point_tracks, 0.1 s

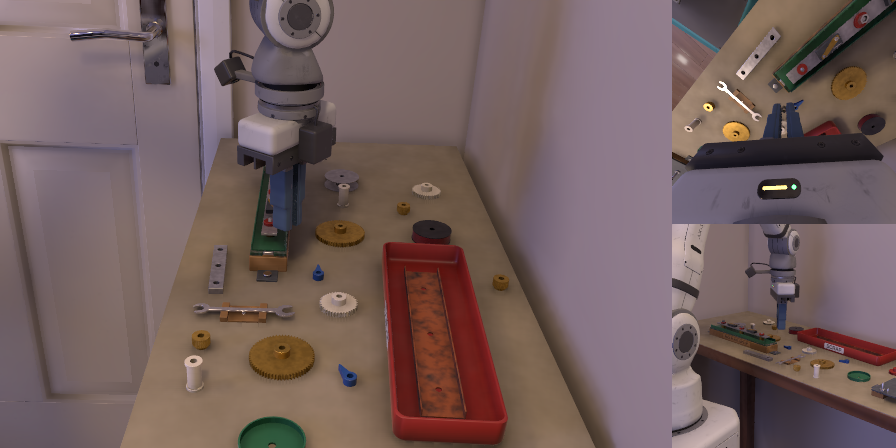R -53 -9 795, -5 89 46, 56 -36 75, 7. Base. Camera 444, 5 -88 -47
0: (288.2, 110.4, 0.740)
1: (278.9, 219.1, 0.785)
2: (293.8, 210.5, 0.806)
base: (0.000, 0.000, 0.000)

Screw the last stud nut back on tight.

0: (276.8, 99.7, 0.769)
1: (274.0, 204.7, 0.816)
2: (277.9, 197.3, 0.834)
